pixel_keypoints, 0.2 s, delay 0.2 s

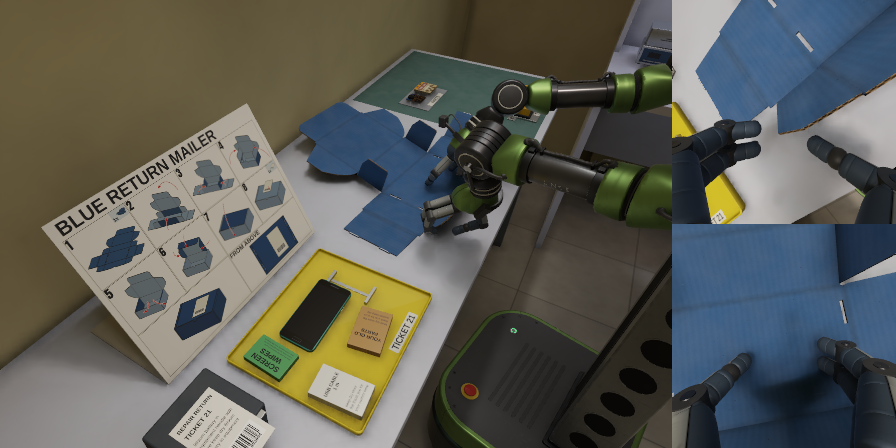R 260 -130 1125, -29 46 84, 67 -53 52, 72, tips 0 -45 145, 12 44 147, -12 44 147. L 220 14 941, -41 56 72, 91 18 37, 44, tips 0 31 130, 12 -30 131, -12 -30 131. Base. Camera 667, 1 -75 -66

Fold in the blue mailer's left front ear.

R627385509591443507613415510t500492500i500500500m500494502 L605456508601500519572510524t500500500i500500500m500500500 B500500500
